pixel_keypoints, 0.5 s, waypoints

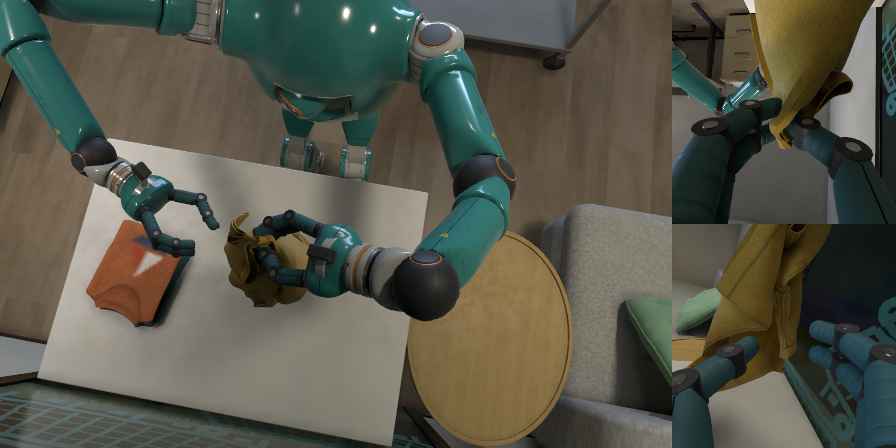R -230 17 805, 81 57 -12, -52 62 -58, 41, tips 0 -29 145, 12 29 146, -12 29 146. L -94 25 643, -81 -18 56, -33 92 -19, 0, tips 0 6 147, 12 -8 147, -12 -8 147. Base. Camera 1179, -1 -21 -98

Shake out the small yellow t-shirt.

R319458513384502516357536509t500497501i500502501m500502500 L502556500t500465476i500527485m500527485 B500500500
